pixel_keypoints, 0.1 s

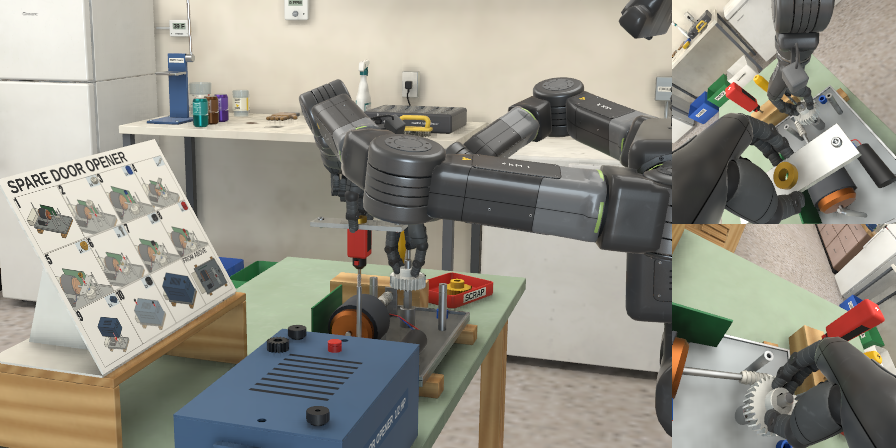R 130 80 1813, 0 98 22, -70 -16 70, 21, tips 16 27 124, 23 63 125, 6 64 125, -10 43 56, -22 42 51. L 37 -6 1625, 0 98 22, -34 21 -92, 34, tips 15 -22 124, 24 -71 125, 6 -71 125, -10 -43 56, -22 -42 51. Base. Camera 630, 0 -98 -22

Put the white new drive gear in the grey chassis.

R570475501575572504564568498t501522493i498490496m500488495r500500500l500500500 L522384500518496504526489496t503466488i498517495m499517493r500501500l501501501 B500500500
